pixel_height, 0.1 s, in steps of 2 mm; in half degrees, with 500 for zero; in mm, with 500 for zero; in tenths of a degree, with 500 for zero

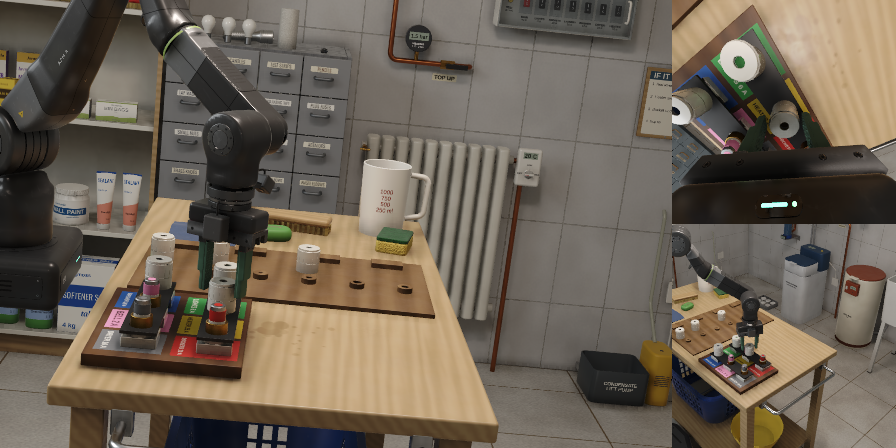R -116 510 1592, 0 100 0, 90 0 -43, 50. Base. Camera 1447, 3 24 97, 99 -10 0

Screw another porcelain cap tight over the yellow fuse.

R222284469500479499480
